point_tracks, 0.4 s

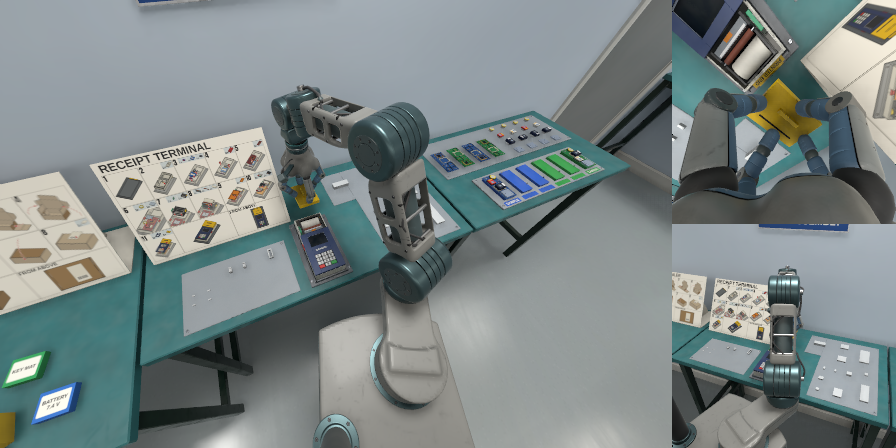R -102 -111 757, 1 58 81, -42 -74 53, 67, tips 0 -43 157, 34 0 156, 0 43 158, -22 0 152. Base. Camera 636, 0 -59 -81
0: (298.4, 158.7, 0.659)
1: (308.2, 197.7, 0.734)
2: (298.8, 180.0, 0.780)
3: (0.000, -0.043, 0.157)
4: (0.034, 0.000, 0.156)
5: (0.000, 0.043, 0.158)
6: (-0.022, 0.000, 0.152)
base: (0.000, 0.000, 0.000)

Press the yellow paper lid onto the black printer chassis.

0: (300.7, 167.8, 0.637)
1: (303.6, 206.8, 0.712)
2: (307.4, 189.9, 0.754)
3: (0.000, -0.030, 0.154)
4: (0.021, 0.000, 0.152)
5: (0.000, 0.023, 0.152)
